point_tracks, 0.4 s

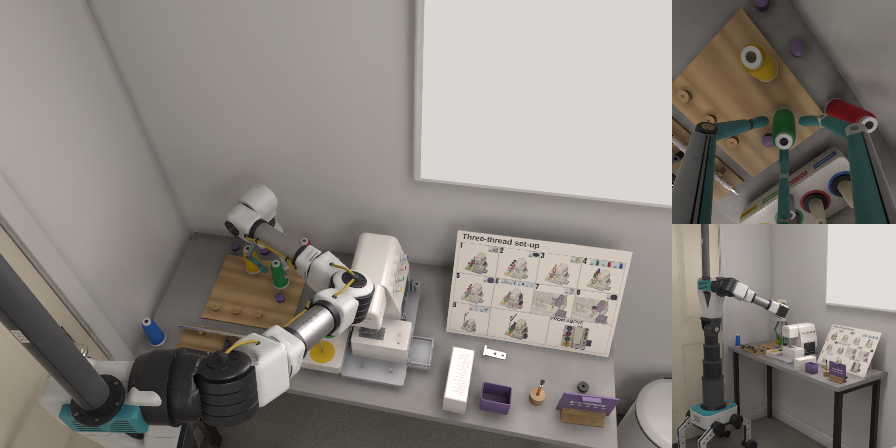R -171 129 1787, 9 63 77, 99 -14 0, 53, tips 0 -33 199, 28 16 199, -28 17 200. Base. Camera 2281, -9 -63 -77
0: (269.1, 242.3, 1.694)
1: (263.8, 269.1, 1.787)
2: (288.7, 265.4, 1.787)
3: (0.000, -0.033, 0.199)
4: (0.028, 0.016, 0.199)
5: (-0.028, 0.017, 0.200)
base: (0.000, 0.000, 0.000)

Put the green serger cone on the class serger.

0: (269.1, 242.3, 1.694)
1: (265.9, 268.8, 1.787)
2: (286.6, 265.8, 1.787)
3: (0.000, -0.026, 0.199)
4: (0.023, 0.013, 0.199)
5: (-0.022, 0.013, 0.200)
